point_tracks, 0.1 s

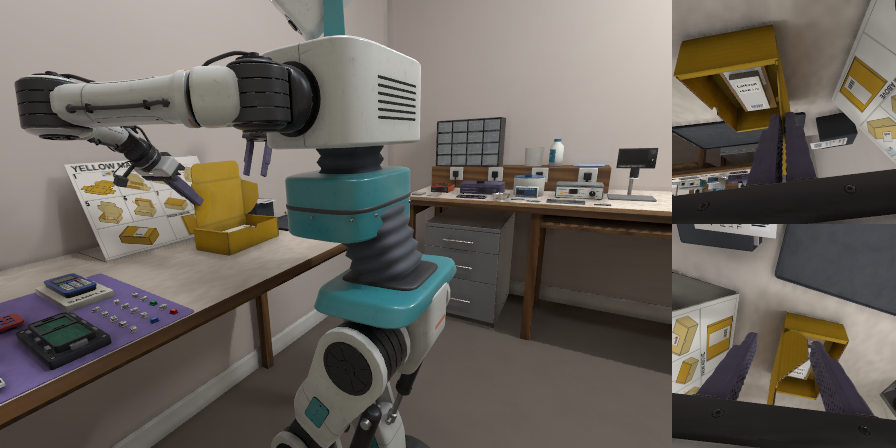R -285 -182 1219, -14 99 -6, 90 10 -42, 64. L -406 -69 1008, 39 53 76, -86 -9 50, 5. Base. Camera 300, -4 -97 -23
0: (259.3, 138.3, 1.226)
1: (244.8, 171.0, 1.237)
2: (263.9, 171.9, 1.201)
10: (164.4, 173.1, 0.917)
11: (192.9, 199.1, 1.014)
12: (198.5, 199.6, 1.001)
base: (0.000, 0.000, 0.000)

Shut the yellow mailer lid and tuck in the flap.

0: (267.3, 147.8, 1.270)
1: (247.6, 176.1, 1.253)
2: (267.3, 178.1, 1.222)
10: (164.5, 173.1, 0.917)
11: (193.5, 199.1, 1.013)
12: (198.0, 199.5, 1.003)
